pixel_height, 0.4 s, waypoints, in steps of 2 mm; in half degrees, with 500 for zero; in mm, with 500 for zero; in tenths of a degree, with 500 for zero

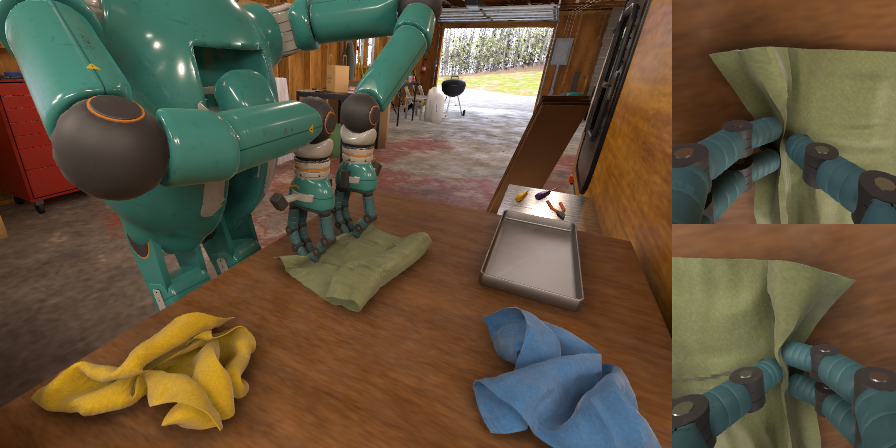R -35 320 581, 0 100 0, -76 0 65, 0, tips 0 -10 146, 12 7 147, -12 9 146. L 46 319 686, 0 100 -1, 76 0 -65, 2, tips 0 10 146, 12 -10 147, -12 -10 147. Base. Camera 1138, 1 41 91, 100 -3 0

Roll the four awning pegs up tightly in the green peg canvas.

R309252408500500501499t500501499i500494500m500493500 L352229408500500500498t500497499i500509500m500509500
